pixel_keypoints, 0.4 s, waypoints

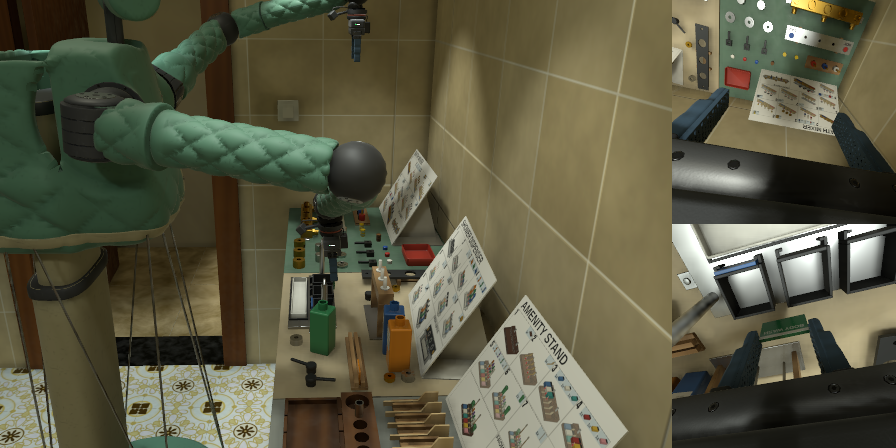R -7 138 1675, 6 93 35, -4 -35 94, 51. L 67 -570 1997, -1 94 35, -4 -35 93, 110. Base. Camera 835, 1 -94 -35

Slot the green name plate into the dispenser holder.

R472516524475579526475567520 L519194500 B500500500
